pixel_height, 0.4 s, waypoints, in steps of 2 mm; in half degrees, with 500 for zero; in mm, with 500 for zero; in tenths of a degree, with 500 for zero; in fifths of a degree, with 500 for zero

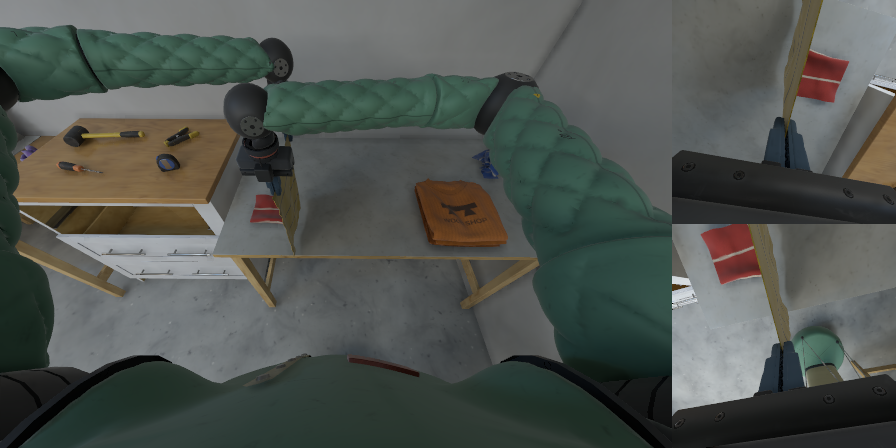R -152 406 411, -2 100 9, 100 2 -1, 2. L -150 408 652, -2 100 5, -100 -2 1, 2. Base. Head 0 53. Camera 1552, 0 80 60, 100 0 0

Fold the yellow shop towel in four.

R290194565499500507498 L300140565500499507498 B500500500 E500500
